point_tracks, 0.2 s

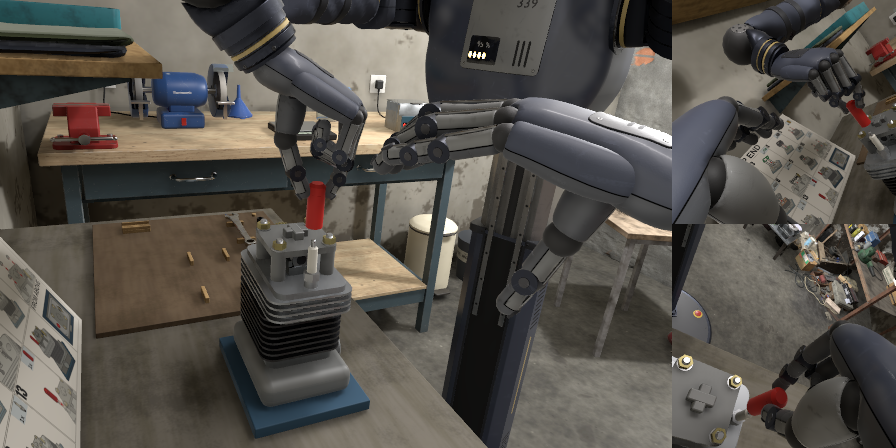R -19 -38 514, -7 93 37, 97 -3 25, 4, tips 18 34 124, 18 61 126, 7 45 62, -10 43 56, -22 42 51. L 82 1 343, -57 53 63, 55 81 -18, 96, tips 15 12 123, 21 -106 124, 4 -107 125, -13 -107 121, -28 -103 103. Base. Camera 1286, 7 -93 -36
0: (323.2, 61.0, 0.470)
1: (304.4, 185.7, 0.511)
2: (327.6, 185.4, 0.517)
3: (0.018, 0.034, 0.124)
4: (0.018, 0.061, 0.126)
5: (0.007, 0.045, 0.062)
6: (-0.010, 0.043, 0.056)
7: (-0.022, 0.042, 0.051)
10: (622.3, 103.9, 0.267)
11: (510.8, 297.4, 0.332)
12: (407.4, 156.7, 0.354)
13: (0.015, 0.012, 0.123)
14: (0.021, -0.106, 0.124)
15: (0.004, -0.107, 0.125)
16: (-0.013, -0.107, 0.121)
17: (-0.028, -0.103, 0.103)
base: (0.000, 0.000, 0.000)

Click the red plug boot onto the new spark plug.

0: (322.7, 67.0, 0.471)
1: (305.7, 191.1, 0.512)
2: (325.1, 190.9, 0.517)
3: (0.021, 0.055, 0.116)
4: (0.019, 0.040, 0.117)
5: (0.007, 0.044, 0.063)
6: (-0.010, 0.044, 0.056)
7: (-0.021, 0.042, 0.051)
10: (620.1, 103.2, 0.268)
11: (509.4, 296.5, 0.333)
12: (406.2, 156.1, 0.354)
13: (0.016, 0.012, 0.123)
15: (0.004, -0.106, 0.125)
17: (-0.028, -0.105, 0.103)
